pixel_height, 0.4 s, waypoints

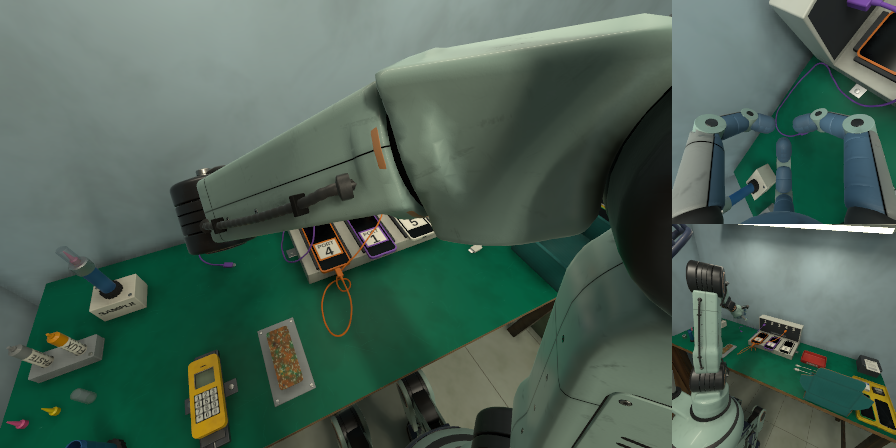R -193 386 371, -26 70 67, 32 71 -62, 22, tips 0 -19 132, 17 10 132, -17 9 132. Base. Camera 558, 0 74 67, 100 0 0

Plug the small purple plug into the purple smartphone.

R237213172500500500501t500500500i500500500m500500500 B499524499
